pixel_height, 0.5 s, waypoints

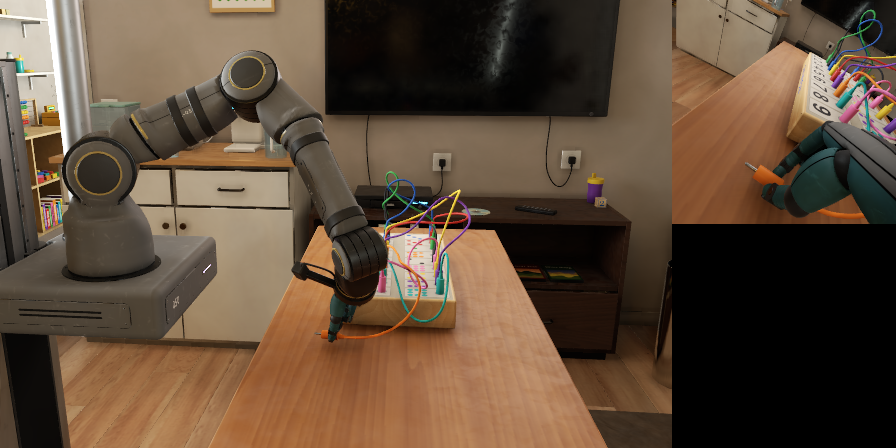R -3 440 943, -29 95 9, 30 0 95, 3, tips 13 28 104, 13 48 105, 5 38 53. Base. Camera 465, 0 26 97, 100 0 0

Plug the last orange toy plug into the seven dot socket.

R331331023500541500497t502513495i502488495m500499501 B500500500
